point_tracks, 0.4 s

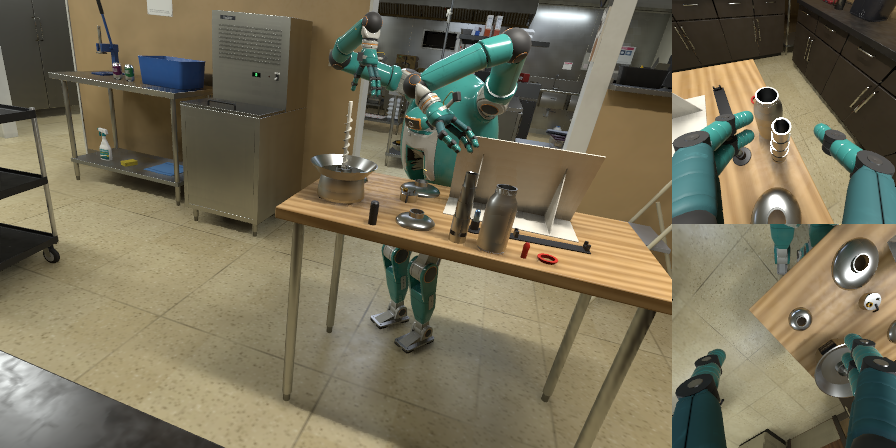R 109 -513 1613, -10 92 39, 53 38 -76, 126, tips 0 -75 146, 12 74 147, -12 74 147. L 349 -211 1151, 51 81 -30, -71 20 -68, 66, tips 0 42 146, 12 -41 147, -12 -41 147. Base. Camera 1336, 10 -91 -40
0: (367.4, 55.4, 1.566)
1: (352.7, 86.4, 1.668)
2: (375.0, 91.7, 1.557)
3: (0.000, -0.075, 0.146)
4: (0.012, 0.074, 0.147)
5: (-0.012, 0.074, 0.147)
10: (437.3, 113.6, 1.187)
11: (454.6, 146.9, 1.122)
12: (470.6, 144.6, 1.180)
13: (0.000, 0.042, 0.146)
14: (0.012, -0.041, 0.147)
15: (-0.012, -0.041, 0.147)
base: (0.000, 0.000, 0.000)

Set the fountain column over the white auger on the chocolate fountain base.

0: (367.3, 55.3, 1.566)
1: (352.7, 86.3, 1.668)
2: (374.9, 91.6, 1.557)
10: (442.4, 127.5, 1.178)
11: (461.4, 162.3, 1.116)
12: (475.8, 158.6, 1.178)
14: (0.012, -0.042, 0.147)
15: (-0.012, -0.042, 0.147)
